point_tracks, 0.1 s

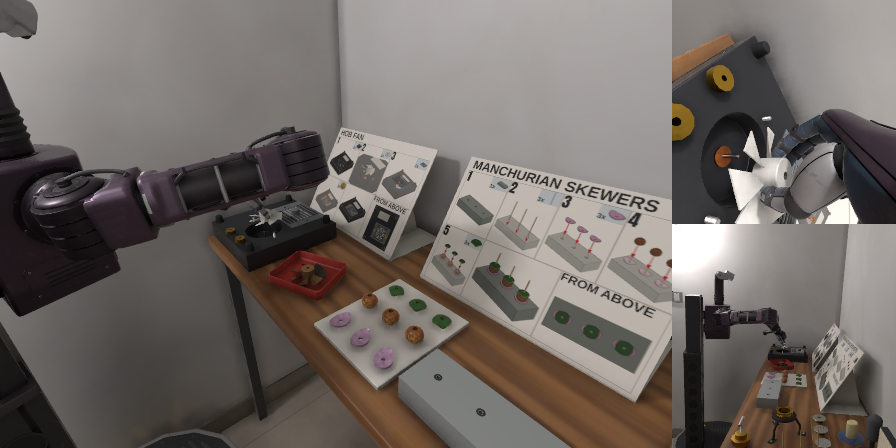R -197 -31 951, 45 66 60, -50 -37 78, 24, tips 13 20 104, 21 57 106, 6 58 105, -9 36 47, -18 35 43. Base. Camera 491, -5 -90 -44
0: (236.0, 179.5, 0.879)
1: (265.9, 214.7, 0.934)
2: (260.3, 209.1, 0.968)
3: (0.013, 0.020, 0.104)
4: (0.021, 0.057, 0.106)
5: (0.006, 0.058, 0.105)
6: (-0.009, 0.036, 0.047)
7: (-0.018, 0.035, 0.043)
base: (0.000, 0.000, 0.000)

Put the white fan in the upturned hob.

0: (233.0, 183.0, 0.894)
1: (261.2, 215.9, 0.959)
2: (257.0, 212.3, 0.980)
3: (0.016, 0.047, 0.094)
4: (0.018, 0.042, 0.101)
5: (0.005, 0.045, 0.100)
7: (-0.018, 0.034, 0.044)
